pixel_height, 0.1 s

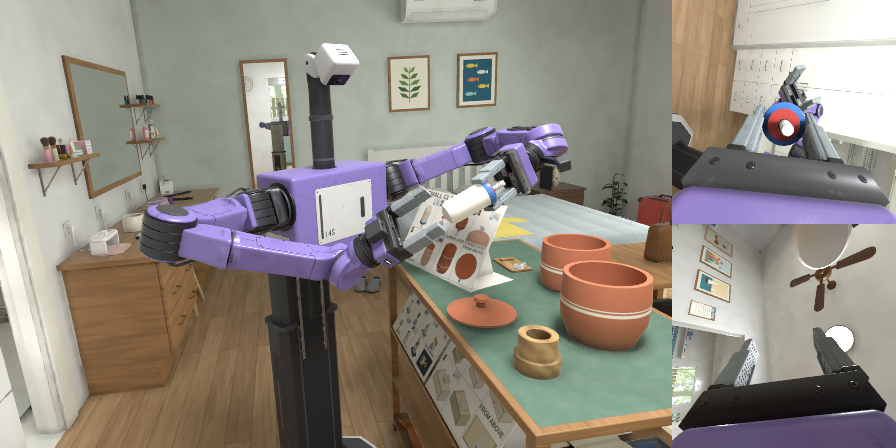R 158 191 801, 78 -56 -27, -12 -57 82, 78. L 293 182 900, -77 38 -51, -42 -91 -5, 52. Base. Camera 601, -1 25 97, 100 6 0

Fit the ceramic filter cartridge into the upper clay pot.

R428215393472501499500 L485192419500500500490 B500500500
